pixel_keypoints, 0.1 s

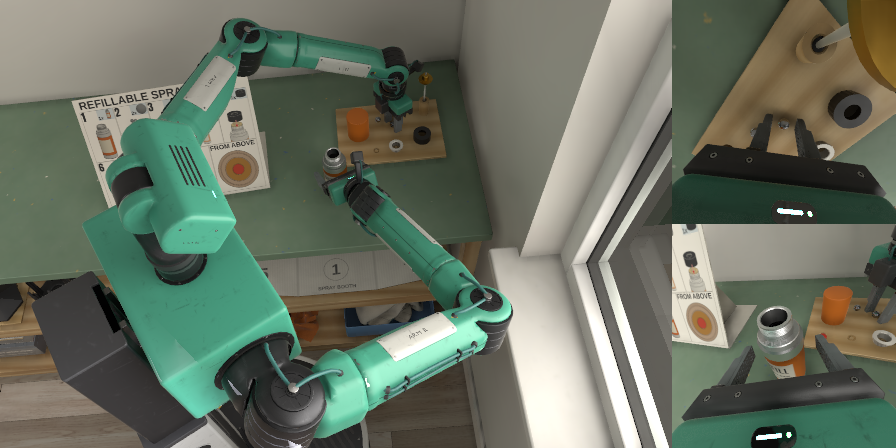R 1 -135 1534, -37 -46 81, 90 -41 18, 90. L 153 -272 1685, 8 52 85, 54 70 -47, 34. Base. Camera 1327, -8 -52 -85

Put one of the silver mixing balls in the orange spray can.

R519446501479429501519402501 L555302500 B500500500
